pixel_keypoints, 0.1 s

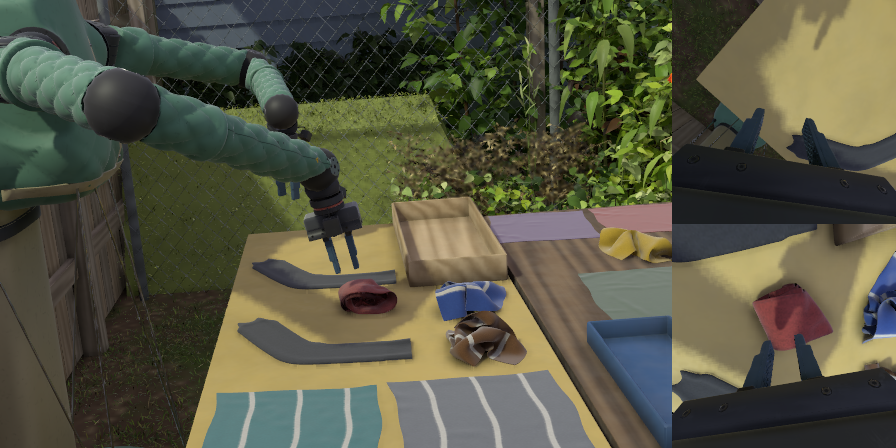R 21 84 1867, 28 93 25, 96 -26 -11, 28. L -121 -79 2314, 7 96 28, 61 18 -77, 50. Base. Camera 679, -8 -96 -27

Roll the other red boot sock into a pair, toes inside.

R500477500498564500529554500 L448383500 B500500500
